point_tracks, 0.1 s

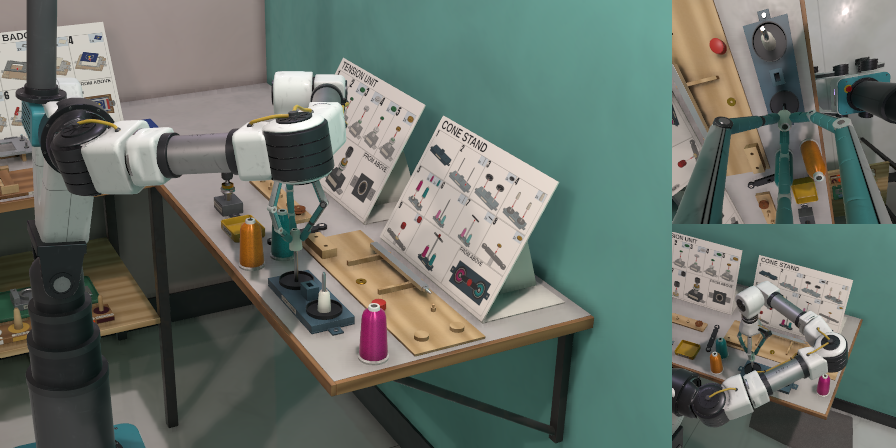R -79 20 2161, 1 91 41, -95 -12 28, 17, tips 0 -14 199, 13 8 199, -13 8 199. Base. Camera 1037, 0 -91 -41
0: (293.5, 176.7, 2.112)
1: (303.7, 234.5, 2.156)
2: (286.1, 232.3, 2.166)
3: (0.000, -0.014, 0.199)
4: (0.013, 0.008, 0.199)
5: (-0.013, 0.008, 0.199)
base: (0.000, 0.000, 0.000)

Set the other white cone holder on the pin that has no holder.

0: (293.7, 180.1, 2.115)
1: (300.4, 237.3, 2.162)
2: (289.8, 235.9, 2.168)
3: (0.000, -0.006, 0.197)
4: (0.001, 0.001, 0.195)
5: (0.000, 0.002, 0.194)
